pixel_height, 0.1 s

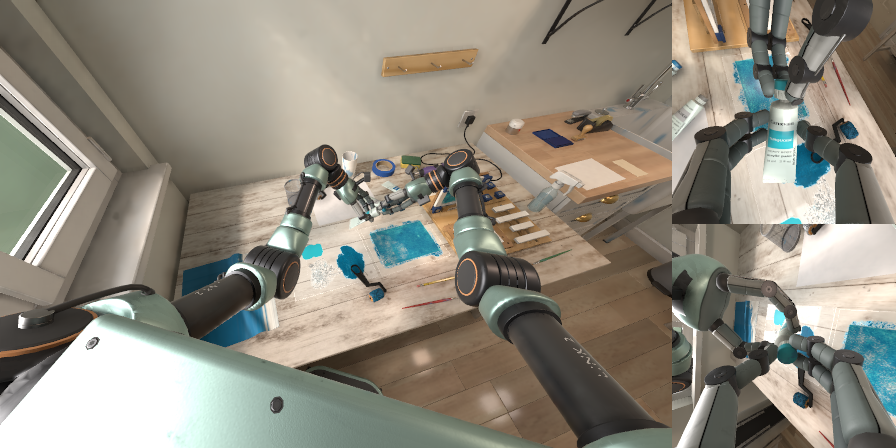R 148 522 470, -76 65 -1, 60 70 39, 11, tips 0 -13 145, 12 14 146, -12 15 146. L 109 550 470, 64 75 -16, -9 -13 -99, 28, tips 0 21 146, 12 -22 146, -12 -25 146. Base. Head 14 52. Camera 726, 0 79 61, 100 0 0

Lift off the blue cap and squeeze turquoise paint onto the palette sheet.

R382206203461533500489t500510496i500494498m500491497 L369212176500500500485t500487496i500509497m500510497 B500500500
